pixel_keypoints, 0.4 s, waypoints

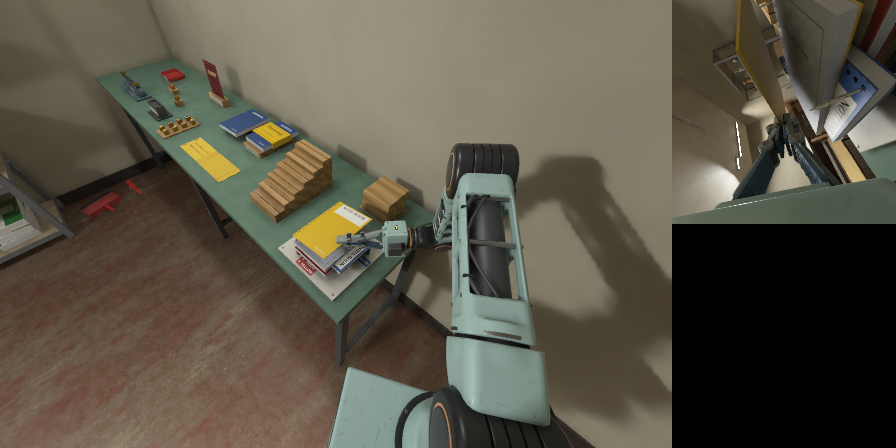R 21 50 776, -99 4 11, 10 72 68, 1. Base. Head 16 50. Camera 759, 0 -64 -77

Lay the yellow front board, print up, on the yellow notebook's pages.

R546528519506528524506532516 B500500500 E500500
